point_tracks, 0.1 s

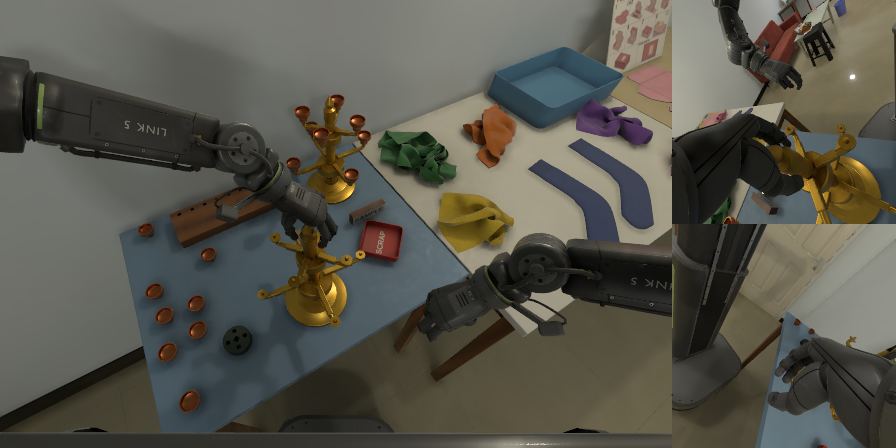R 181 182 543, 0 58 82, -97 21 -15, 20, tips 13 23 105, 20 56 105, 5 56 106, -8 34 55, -18 33 50. L -49 24 555, -1 58 82, -98 -16 9, 37, tips 13 -14 105, 20 -64 106, 5 -64 105, -8 -34 55, -18 -33 50. Base. Head 0 54. Camera 730, 0 -58 -81
0: (463.2, 303.0, 0.445)
1: (450.6, 325.6, 0.546)
2: (429.3, 331.8, 0.540)
3: (0.013, 0.023, 0.105)
4: (0.020, 0.056, 0.105)
5: (0.005, 0.056, 0.106)
6: (-0.008, 0.034, 0.055)
7: (-0.018, 0.033, 0.050)
10: (302.8, 192.1, 0.457)
11: (291.9, 234.2, 0.558)
12: (323.2, 239.3, 0.553)
13: (0.013, -0.014, 0.105)
14: (0.020, -0.064, 0.106)
15: (0.005, -0.064, 0.105)
16: (-0.008, -0.034, 0.055)
17: (-0.018, -0.033, 0.050)
base: (0.000, 0.000, 0.000)
head: (0.001, 0.950)

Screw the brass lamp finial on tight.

0: (463.3, 302.9, 0.445)
1: (450.9, 325.5, 0.546)
2: (429.2, 331.8, 0.540)
5: (0.005, 0.056, 0.105)
10: (301.6, 191.2, 0.455)
11: (291.4, 239.0, 0.550)
12: (323.6, 233.8, 0.556)
14: (0.020, -0.064, 0.105)
15: (0.005, -0.063, 0.105)
16: (-0.008, -0.034, 0.056)
head: (0.003, 0.949)
